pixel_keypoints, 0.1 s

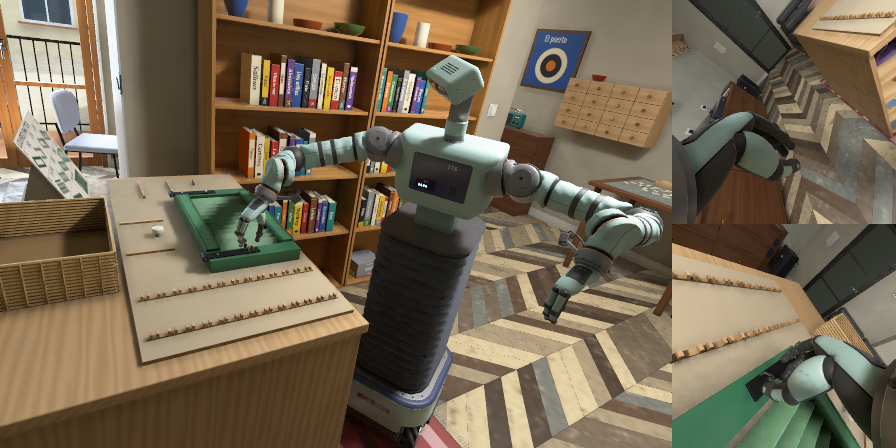R -234 41 1105, -13 90 41, -66 23 -72, 29, tips 19 23 105, 18 76 105, 3 54 105. L 444 185 815, -14 90 41, 76 -17 63, 12, tips 12 -27 104, 20 -51 105, 6 -52 105. Base. Camera 600, 13 -90 -40

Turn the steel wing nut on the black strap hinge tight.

R415468499419524496407530501t500500500i500500500m500500500 L737558500718631498713637502t500500500i500500500m500500500 B500500500
